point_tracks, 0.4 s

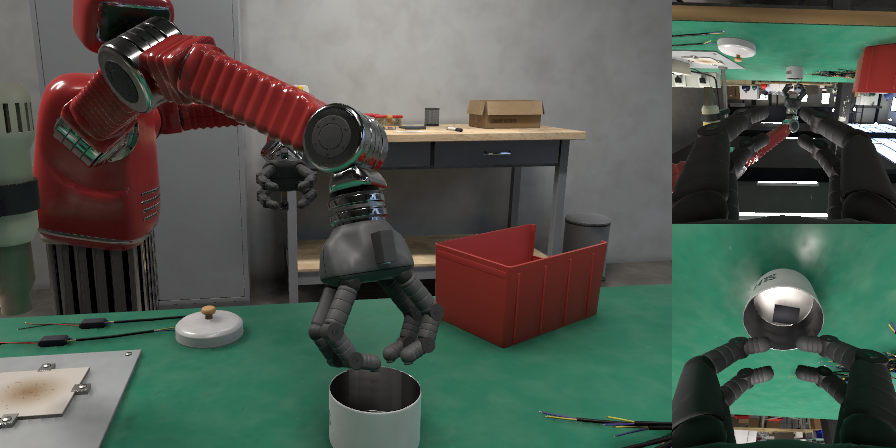R 48 146 574, 16 98 -12, 91 -10 41, 24, tips 18 -20 130, 18 20 131, -18 20 131, -18 -20 130. L -90 -54 1066, 13 43 -89, 99 -4 13, 34, tips 18 25 147, 18 -25 147, -18 -25 147, -18 25 147. Camera 366, 0 -97 -23
0: (363.2, 250.2, 0.588)
1: (363.1, 372.2, 0.565)
2: (401.3, 363.4, 0.583)
3: (0.018, -0.020, 0.130)
4: (0.018, 0.020, 0.131)
5: (-0.018, 0.020, 0.131)
6: (-0.018, -0.020, 0.130)
10: (283.7, 171.5, 1.173)
11: (301.5, 193.6, 1.069)
12: (272.6, 194.4, 1.062)
13: (0.018, 0.025, 0.147)
14: (0.018, -0.025, 0.147)
15: (-0.018, -0.025, 0.147)
16: (-0.018, 0.025, 0.147)

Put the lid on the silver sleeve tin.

0: (325.8, 213.9, 0.617)
1: (331.3, 328.3, 0.595)
2: (365.5, 319.1, 0.618)
3: (0.018, -0.020, 0.131)
10: (283.6, 171.5, 1.173)
11: (301.3, 193.5, 1.069)
12: (272.6, 194.4, 1.062)
15: (-0.018, -0.026, 0.147)
16: (-0.018, 0.026, 0.147)
